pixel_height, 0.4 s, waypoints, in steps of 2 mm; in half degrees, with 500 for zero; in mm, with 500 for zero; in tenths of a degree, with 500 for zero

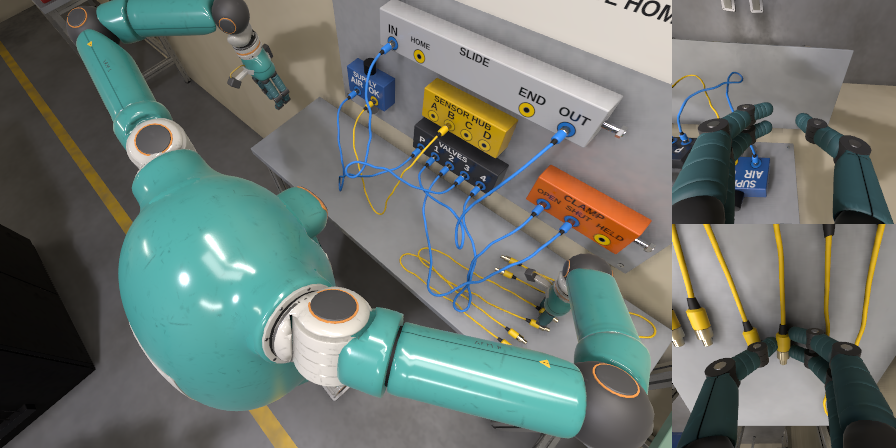R 380 893 236, 6 100 -2, 65 -2 76, 10, tips 0 -14 145, 12 13 146, -12 12 146. L -238 617 733, 10 99 9, -68 0 73, 25, tips 0 22 145, 12 -20 146, -12 -21 146. Base. Camera 1675, -11 86 49, 99 13 0

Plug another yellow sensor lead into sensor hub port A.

R550308404500500500490t500519492i500487494m500486494 L274097529500500500501t500500500i500500500m500500500 B500500500
